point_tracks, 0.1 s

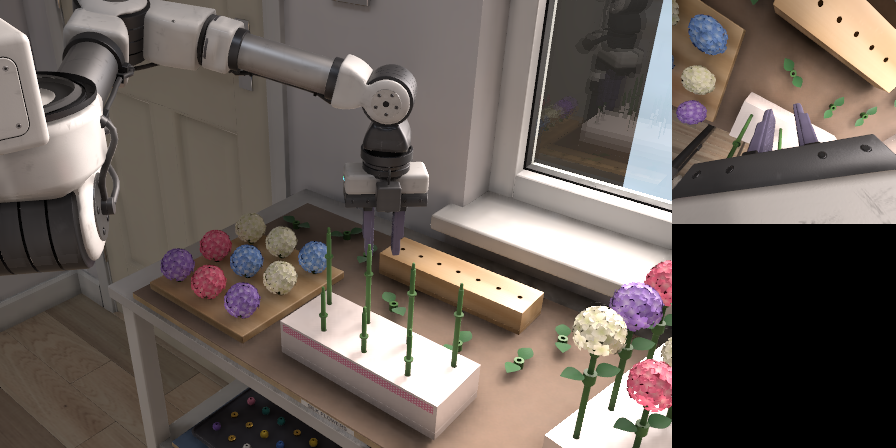R 66 30 1007, -1 87 49, 100 -2 5, 27. Base. Camera 1408, 0 -88 -48
0: (384.9, 167.7, 0.948)
1: (364.8, 244.5, 1.005)
2: (397.5, 244.0, 1.008)
base: (0.000, 0.000, 0.000)

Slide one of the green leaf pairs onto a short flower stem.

0: (394.4, 190.9, 0.987)
1: (375.6, 265.4, 1.040)
2: (405.6, 261.2, 1.051)
